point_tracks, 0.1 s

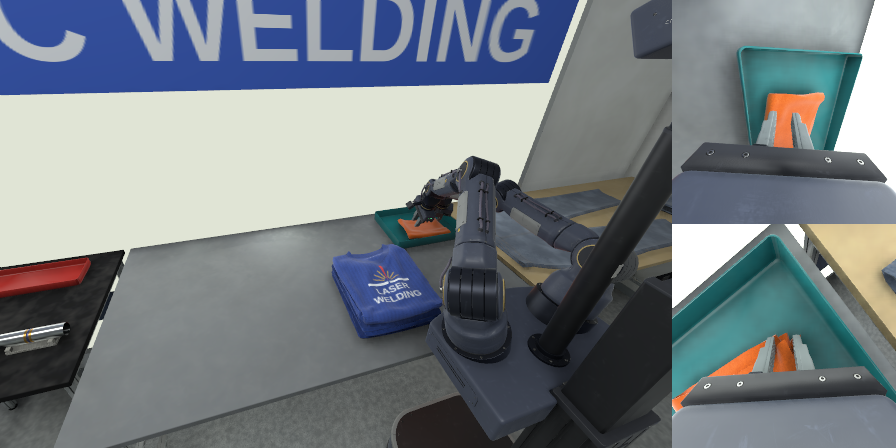R 489 -24 1528, 1 54 84, 97 21 -15, 25. L 349 -11 1343, -13 54 83, -21 -84 51, 21. Base. Camera 1614, 3 -84 -54
0: (440.3, 203.8, 1.428)
1: (429.1, 217.3, 1.532)
2: (438.3, 219.1, 1.525)
10: (425.6, 204.2, 1.243)
11: (413.6, 216.5, 1.353)
12: (416.8, 224.3, 1.332)
base: (0.000, 0.000, 0.000)

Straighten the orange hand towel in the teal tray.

0: (441.3, 204.2, 1.431)
1: (430.0, 217.8, 1.534)
2: (438.1, 219.4, 1.530)
10: (425.6, 204.2, 1.243)
11: (413.6, 216.5, 1.353)
12: (416.8, 224.3, 1.333)
